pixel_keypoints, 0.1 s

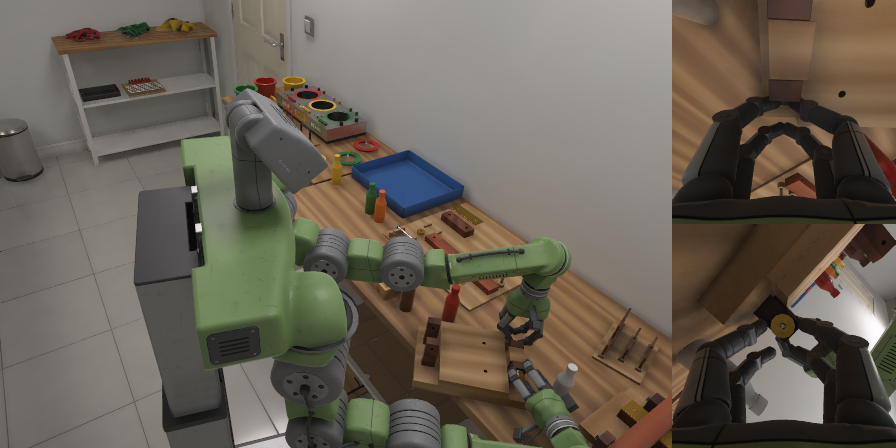R 427 336 1064, -5 -38 92, -67 -68 -32, 34, tips 18 -26 146, 18 24 146, -18 17 146, -18 -18 146. L 437 273 1164, -5 80 59, -98 -15 12, 6, tips 19 11 144, 18 -11 145, -18 -4 146, -18 5 145. Base. Camera 961, 4 -80 -59

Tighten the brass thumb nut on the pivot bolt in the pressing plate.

R713781500693731499683713502t500502500i500499501m500506501r500495501 L691613500673663500681665500t500464475i499552446m500552442r500448444 B500500500
